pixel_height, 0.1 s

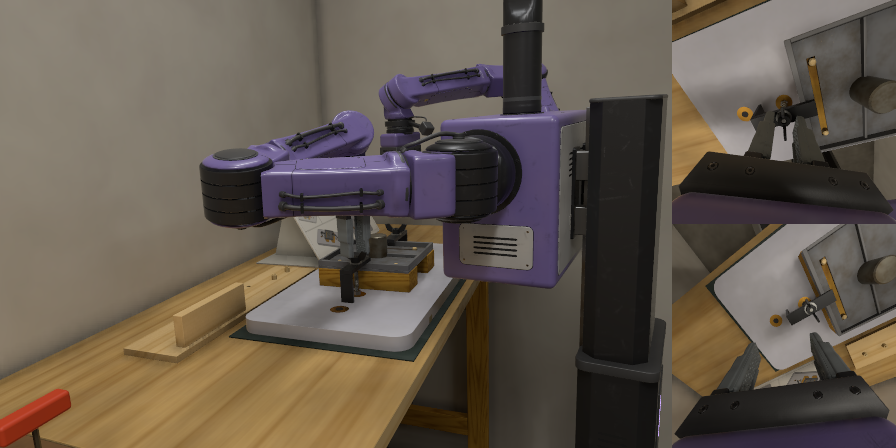R 146 172 1288, 0 100 -1, -70 0 -72, 70. L 21 249 1002, 0 100 0, 79 0 62, 28. Base. Camera 363, -1 20 98, 100 6 0

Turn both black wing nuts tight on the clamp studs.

L354243123500500500540 B500500500
